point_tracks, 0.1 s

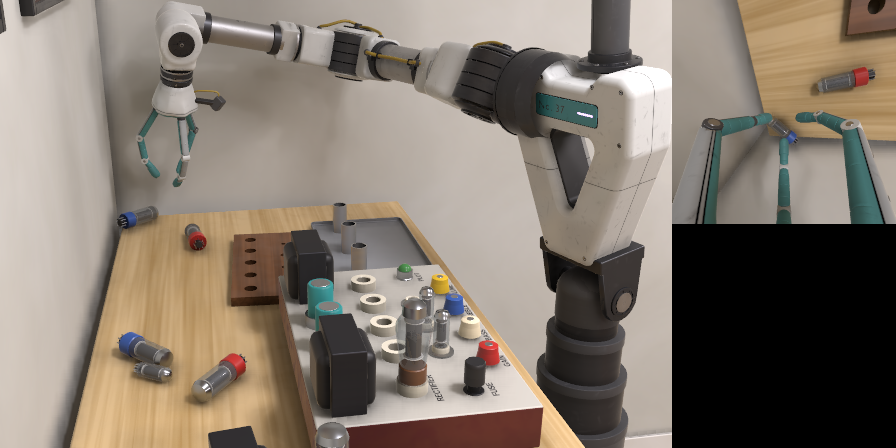R -330 -100 1606, -16 82 55, -48 43 -77, 42, tips 0 -28 200, 24 13 200, -24 14 200. Base. Camera 570, -1 -94 -34
0: (172.9, 119.8, 1.539)
1: (179.6, 167.3, 1.630)
2: (159.9, 179.0, 1.582)
3: (0.000, -0.028, 0.200)
4: (0.024, 0.013, 0.200)
5: (-0.024, 0.014, 0.200)
base: (0.000, 0.000, 0.000)

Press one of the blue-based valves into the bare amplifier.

0: (160.7, 133.4, 1.593)
1: (168.1, 178.0, 1.685)
2: (145.8, 188.4, 1.641)
5: (-0.023, 0.013, 0.200)
